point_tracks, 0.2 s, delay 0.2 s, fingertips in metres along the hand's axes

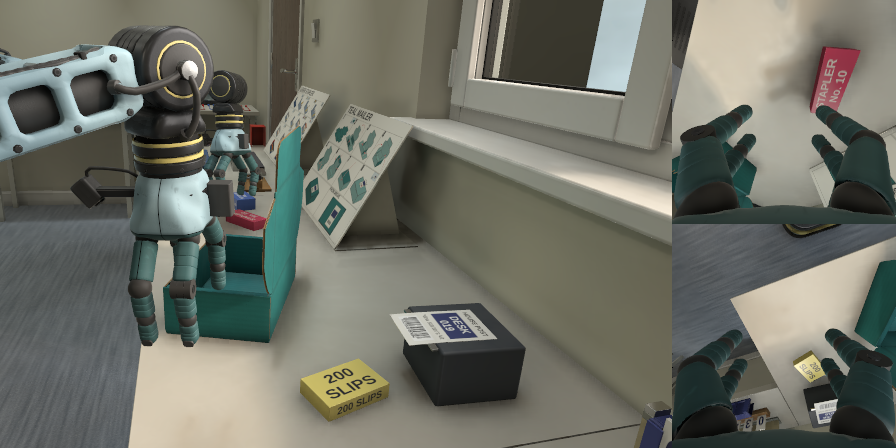R -147 76 512, 0 93 36, 4 -36 93, 86, tips 18 -51 131, 19 51 131, -19 51 131, -19 -51 131. L -226 -72 1141, 2 99 15, 58 -14 81, 65, tips 19 41 131, 19 -41 131, -19 -41 132, -19 41 131. Base. Camera 397, 6 -95 -31
0: (172.0, 183.0, 0.469)
1: (167.2, 330.2, 0.463)
2: (200.5, 276.0, 0.562)
3 thumb: (0.018, -0.051, 0.131)
4 index: (0.019, 0.051, 0.131)
5 middle: (-0.019, 0.051, 0.131)
6 ring: (-0.019, -0.051, 0.131)
10: (229.0, 134.6, 1.123)
11: (245.7, 188.6, 1.175)
12: (217.0, 192.0, 1.107)
13 thumb: (0.019, 0.041, 0.131)
14 index: (0.019, -0.041, 0.131)
15 middle: (-0.019, -0.041, 0.132)
16 ring: (-0.019, 0.041, 0.131)
base: (0.000, 0.000, 0.000)

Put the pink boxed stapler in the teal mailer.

0: (172.3, 182.5, 0.470)
1: (167.2, 329.6, 0.463)
2: (200.7, 275.4, 0.563)
4 index: (0.019, 0.052, 0.131)
5 middle: (-0.019, 0.052, 0.131)
6 ring: (-0.019, -0.052, 0.131)
10: (229.1, 134.6, 1.123)
11: (245.9, 188.6, 1.176)
12: (216.9, 191.9, 1.107)
13 thumb: (0.018, 0.041, 0.131)
14 index: (0.019, -0.041, 0.132)
16 ring: (-0.019, 0.041, 0.132)
base: (0.014, 0.082, -0.046)
